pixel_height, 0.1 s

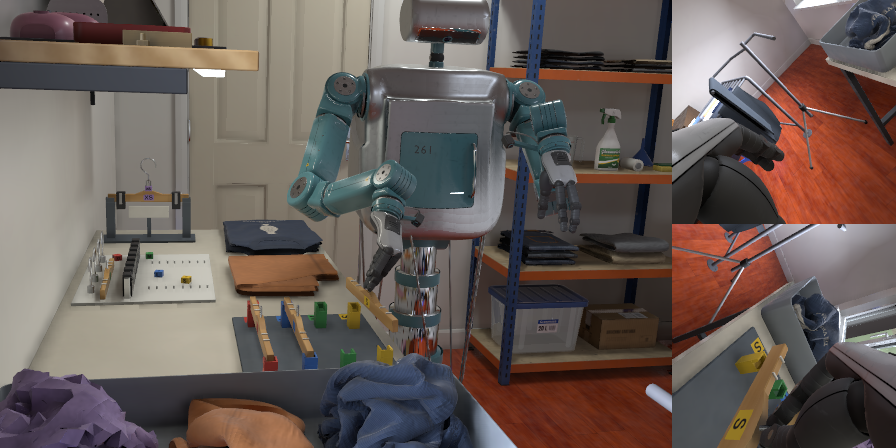R 83 408 1363, -41 91 -8, 20 1 -98, 0, tips 15 36 125, 17 50 125, 7 44 66. L 448 283 1443, 0 100 0, -15 0 99, 96, tips 15 12 123, 21 -106 124, 4 -106 125. Base. Camera 548, 1 21 98, 100 -4 0

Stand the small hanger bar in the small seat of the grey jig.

R370293121499500499500t502509497i500498499m500500500 L553218266500500500500 B500500500
